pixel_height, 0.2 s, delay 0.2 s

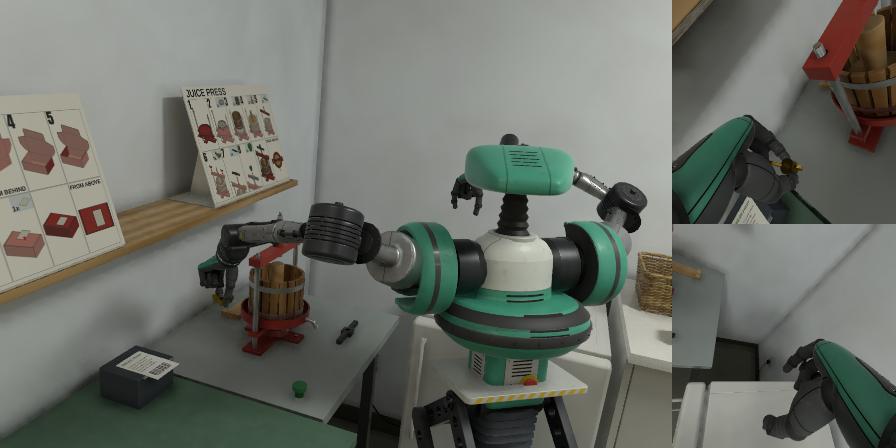R 409 407 1650, 1 100 0, -61 0 79, 41, tips 15 8 124, 15 85 125, 7 44 74, -10 40 66, -22 39 60. L -229 582 1286, -1 100 1, 58 1 -81, 7, tips 16 -31 125, 15 -62 126, 6 -45 63, -10 -42 56, -22 -42 51. Base. Camera 775, 2 28 96, 100 -7 0

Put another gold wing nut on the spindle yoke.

R464207368500500500499t500500500i500499500m500500500r500500499l500500500 L244258284500476499493t500488496i502511496m500501500r500500500l501500500 B500500500
